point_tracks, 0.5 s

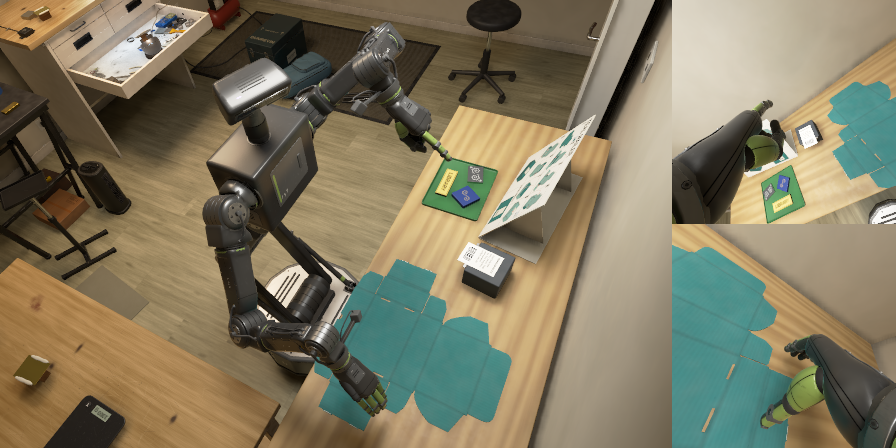R 72 414 1177, 7 56 82, 77 49 -40, 96, tips 15 -12 123, 21 106 124, 4 106 125, -13 107 122, -28 104 102. L 180 -176 1113, 10 60 79, -87 -32 36, 0, tips 28 -83 88, 27 -144 97, 5 -40 64, -9 -38 58, -20 -34 59. Base. Camera 2138, -11 -60 -79
0: (362.5, 371.5, 1.078)
1: (345.5, 371.5, 1.200)
2: (381.9, 400.3, 1.154)
3: (0.015, -0.012, 0.123)
4: (0.021, 0.106, 0.124)
5: (0.004, 0.106, 0.125)
6: (-0.013, 0.107, 0.122)
7: (-0.028, 0.104, 0.102)
10: (411.2, 110.4, 1.017)
11: (406.0, 148.8, 1.116)
12: (413.8, 151.1, 1.109)
13: (0.028, -0.083, 0.088)
14: (0.027, -0.144, 0.097)
15: (0.005, -0.040, 0.064)
16: (-0.009, -0.038, 0.058)
17: (-0.020, -0.034, 0.059)
base: (0.000, 0.000, 0.000)

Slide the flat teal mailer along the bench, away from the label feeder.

0: (361.5, 372.7, 1.081)
1: (344.3, 372.3, 1.203)
2: (380.4, 401.4, 1.157)
10: (411.1, 110.3, 1.017)
11: (406.0, 148.8, 1.116)
12: (413.7, 151.0, 1.109)
14: (0.027, -0.144, 0.096)
15: (0.005, -0.039, 0.064)
17: (-0.021, -0.038, 0.054)
